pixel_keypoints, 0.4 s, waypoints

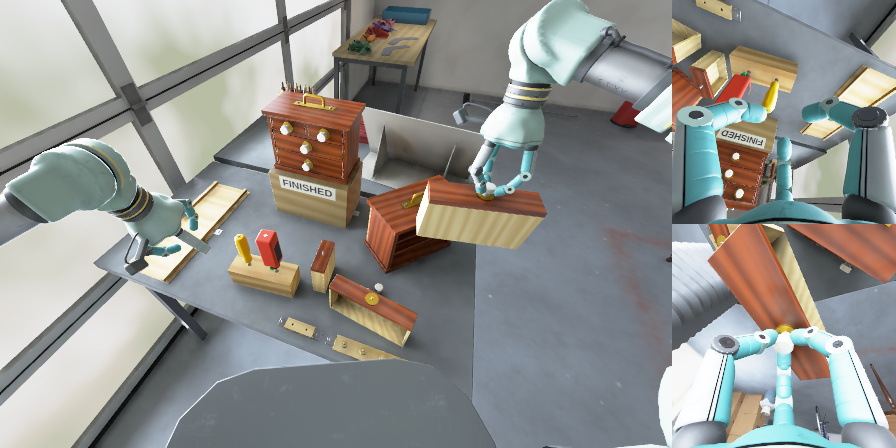R 299 -74 529, -3 81 59, 94 -18 30, 17, tips 0 -16 145, 14 9 145, -15 9 145. L -301 37 568, 12 43 89, -85 51 -13, 43, tips 0 30 132, 26 -14 132, -25 -15 132. Base. Head -4 47. Camera 1508, 0 -68 -74

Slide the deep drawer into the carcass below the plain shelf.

R711466509667530554679514562t500527482i465480469m535479470 L316485498345535499369514498t500500500i500500500m500500500 B500500500 E500500
